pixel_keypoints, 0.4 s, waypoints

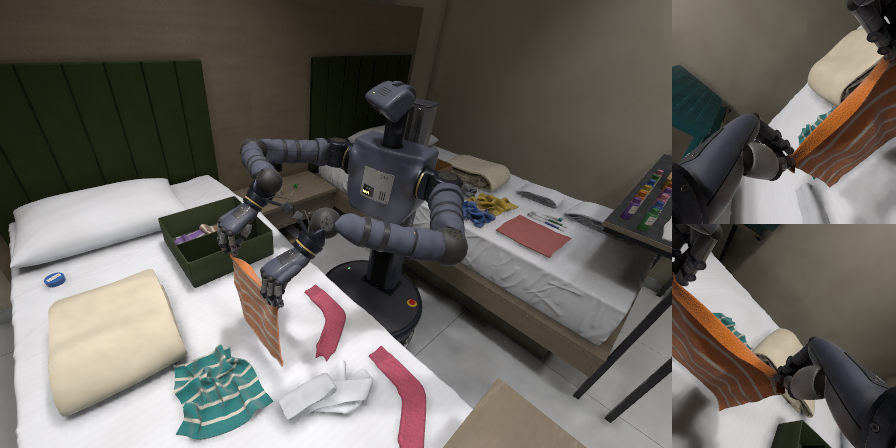R -288 77 893, -25 84 48, -60 25 -76, 0, tips 14 49 122, 22 49 125, 2 51 127, -12 47 121, -28 49 109. L -149 178 766, -16 90 40, 83 -10 55, 0, tips 16 -38 125, 22 -53 126, 4 -50 126, -12 -47 122, -27 -48 109. Base. Camera 1437, 7 -83 -56

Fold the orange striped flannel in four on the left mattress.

R402486500401538500395541500t507533479i496476488m503486492r500500500l500500500 L442544500442606500434609500t505459476i497524488m501514492r500500500l500499500 B500500500
